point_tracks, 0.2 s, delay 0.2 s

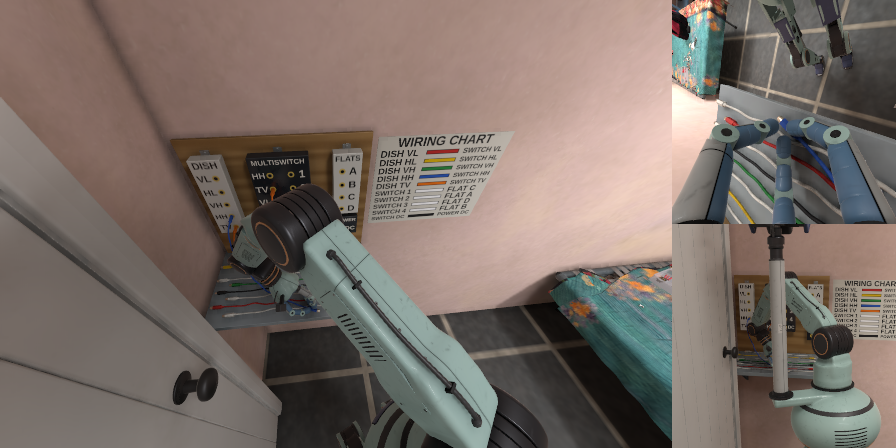R -82 258 708, 63 67 39, -73 34 60, 11, tips 0 -15 145, 11 6 144, -12 6 144. Base. Head -25 43. Camera 1544, 0 -73 -69
0: (281.3, 283.6, 0.661)
1: (312.3, 304.3, 0.699)
2: (305.7, 305.5, 0.717)
3: (0.000, -0.015, 0.145)
4: (0.011, 0.006, 0.144)
5: (-0.012, 0.006, 0.144)
base: (0.000, 0.000, 0.000)
head: (-0.434, 0.759)

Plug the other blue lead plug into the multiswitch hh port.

0: (281.5, 284.2, 0.664)
1: (313.2, 304.7, 0.699)
2: (305.0, 306.2, 0.722)
3: (0.000, -0.017, 0.146)
4: (0.016, 0.009, 0.146)
5: (-0.016, 0.009, 0.146)
